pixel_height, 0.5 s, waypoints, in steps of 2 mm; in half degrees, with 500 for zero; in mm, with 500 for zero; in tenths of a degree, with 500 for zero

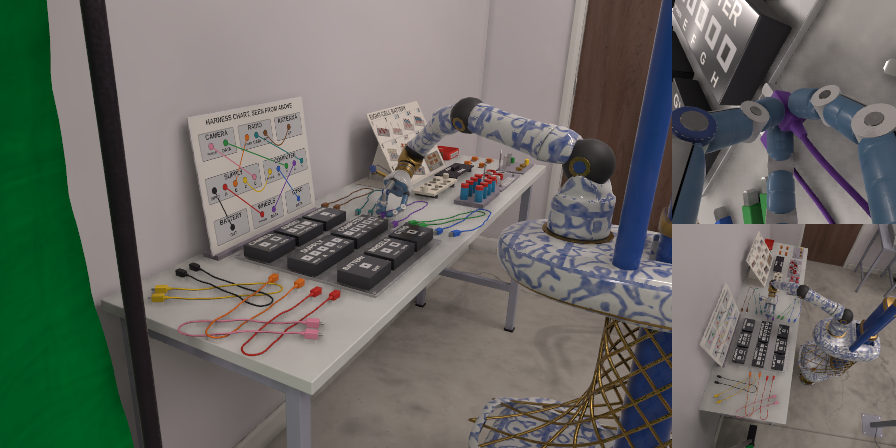R 147 538 1581, -43 58 -69, 30 82 49, 8, tips 0 -8 144, 13 5 146, -13 4 146. Base. Camera 1375, 0 34 94, 100 0 0

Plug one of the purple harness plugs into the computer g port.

R383206425502498502492t500506497i486495492m514495492 B500500500
